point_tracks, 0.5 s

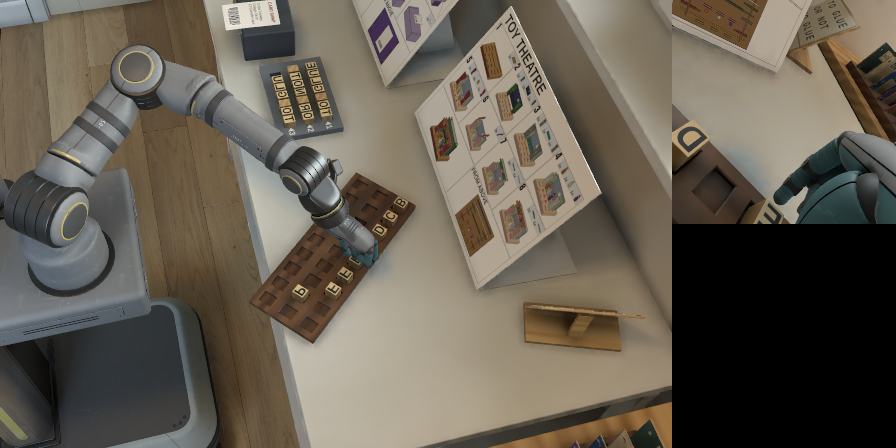R 38 60 1417, -3 54 84, 82 49 -29, 16, tips 12 20 104, 12 59 105, 6 36 62. Base. Camera 1255, 3 -54 -84
0: (360.0, 220.2, 1.317)
1: (347.9, 252.1, 1.423)
2: (364.6, 262.2, 1.412)
3: (0.012, 0.020, 0.104)
4: (0.012, 0.059, 0.105)
5: (0.006, 0.036, 0.062)
base: (0.000, 0.000, 0.000)

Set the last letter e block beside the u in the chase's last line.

0: (360.0, 221.0, 1.318)
1: (349.4, 253.6, 1.423)
2: (363.1, 262.0, 1.415)
3: (0.012, 0.024, 0.104)
4: (0.012, 0.054, 0.105)
5: (0.006, 0.036, 0.061)
